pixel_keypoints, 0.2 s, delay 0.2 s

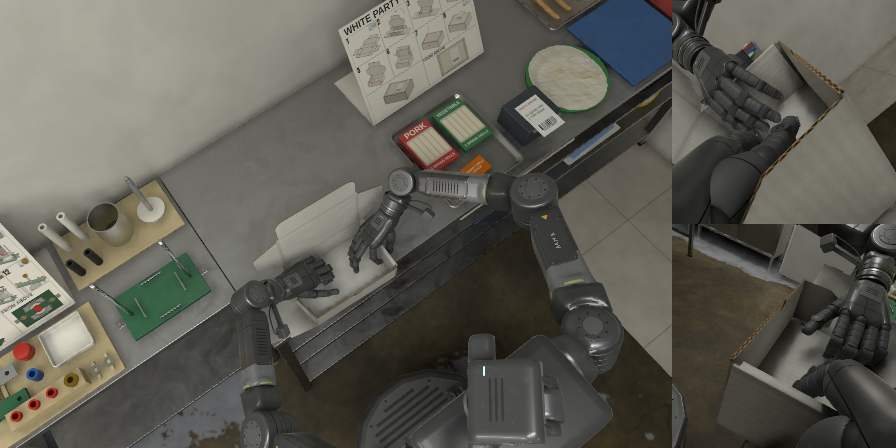R 118 84 1513, 14 64 75, -81 51 -29, 40, tips 18 35 125, 22 57 123, 7 123 121, -12 120 116, -31 112 97. L -55 166 1515, 25 23 94, -80 59 7, 0, tips 65 -95 80, 23 -81 105, 5 -84 111, -13 -78 106, -32 -69 91. Base. Camera 2261, -5 -40 -91

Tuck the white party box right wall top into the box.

R547509488556533498533555496t499490500i500509500m500505495r500506495l500506494 L465583502474601501480594502t500500499i500500500m499500504r500500500l500500500 B500500500
